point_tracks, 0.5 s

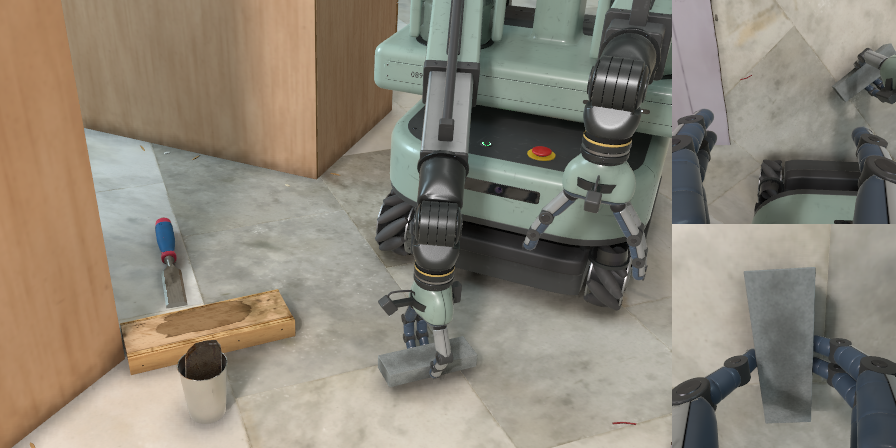R 144 211 1207, 0 86 50, -33 -48 82, 44, tips 0 -30 145, 12 31 146, -12 31 146. L 343 40 1055, 0 86 51, -90 -22 38, 126, tips 0 75 145, 12 -74 147, -12 -74 147. Camera 830, 0 -86 -51
0: (431.2, 294.4, 1.146)
1: (435.0, 369.3, 1.180)
2: (417.7, 344.2, 1.233)
3: (0.000, -0.030, 0.145)
4: (0.012, 0.031, 0.146)
5: (-0.012, 0.031, 0.146)
10: (599.0, 174.0, 0.994)
11: (530.9, 239.4, 1.082)
12: (639.0, 264.6, 1.027)
13: (0.000, 0.075, 0.145)
14: (0.012, -0.074, 0.147)
15: (-0.012, -0.074, 0.147)

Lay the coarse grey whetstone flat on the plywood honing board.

0: (361.9, 255.6, 1.142)
1: (366.2, 329.1, 1.182)
2: (354.8, 310.9, 1.222)
3: (0.000, -0.007, 0.137)
4: (0.012, 0.012, 0.142)
5: (-0.012, 0.012, 0.141)
10: (598.9, 173.9, 0.994)
11: (530.9, 239.3, 1.082)
12: (639.0, 264.4, 1.027)
